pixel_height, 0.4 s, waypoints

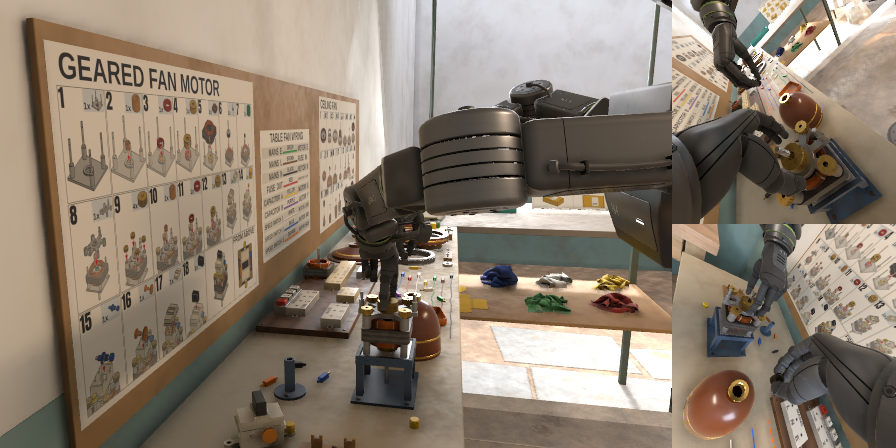R 137 251 1057, -5 100 -3, -84 -6 -54, 8, tips 13 30 104, 20 51 105, 5 50 105, -9 36 47, -18 35 43. L 85 287 876, 0 100 0, -20 0 -98, 54, tips 12 -6 104, 19 -72 105, 5 -73 105, -8 -34 54, -18 -33 50. Camera 453, 0 18 98, 100 0 0

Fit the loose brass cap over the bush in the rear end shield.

R404250203500500500492t501507498i499496499m500497499r500500500l500500501 L381271212500498500501t500500500i500499500m500500500r500500501l500500500
